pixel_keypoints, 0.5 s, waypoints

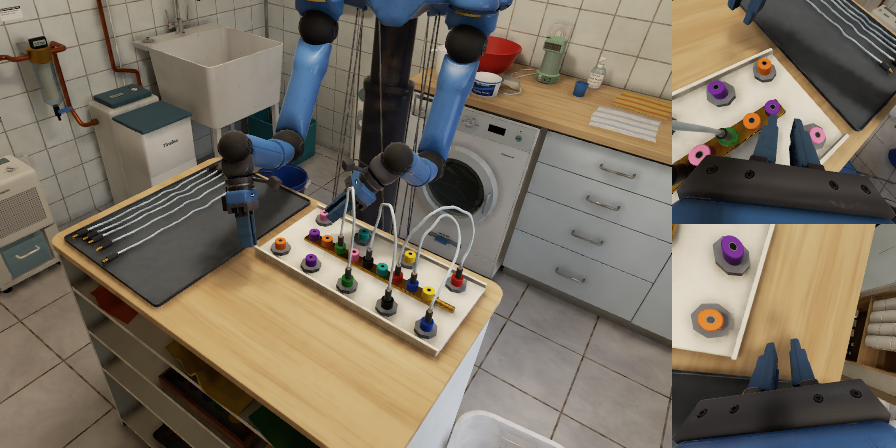R -207 41 1156, 12 99 11, -11 13 -99, 21. L -10 -28 1266, -72 60 35, -12 -61 78, 21. Base. Camera 820, 5 -80 -60

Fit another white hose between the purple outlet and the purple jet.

R360443507353515502356520505 L502441509470470522467489509 B500500500
